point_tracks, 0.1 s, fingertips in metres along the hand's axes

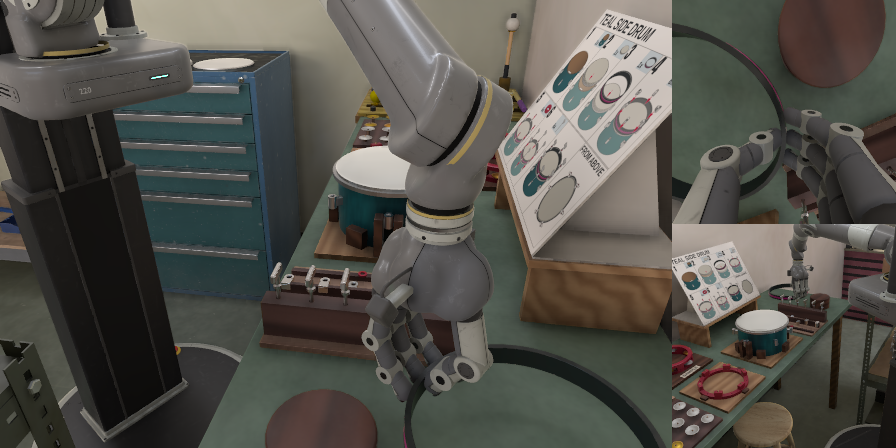R 98 160 537, 2 88 47, -74 -30 60, 0, tips 0 -12 175, 30 7 177, 0 10 177, -30 7 177. Base. Camera 468, -2 -88 -47
0: (432.8, 278.3, 0.481)
1: (432.9, 374.2, 0.531)
2: (417.3, 365.4, 0.543)
3 thumb: (0.000, -0.012, 0.175)
4 index: (0.030, 0.007, 0.177)
5 middle: (0.000, 0.010, 0.177)
6 ring: (-0.030, 0.007, 0.177)
base: (0.000, 0.000, 0.000)

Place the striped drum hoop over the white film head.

0: (432.6, 228.3, 0.469)
1: (433.1, 330.9, 0.520)
2: (416.5, 323.5, 0.531)
3 thumb: (0.000, 0.013, 0.161)
4 index: (0.030, -0.008, 0.171)
5 middle: (0.000, -0.005, 0.171)
6 ring: (-0.030, -0.006, 0.171)
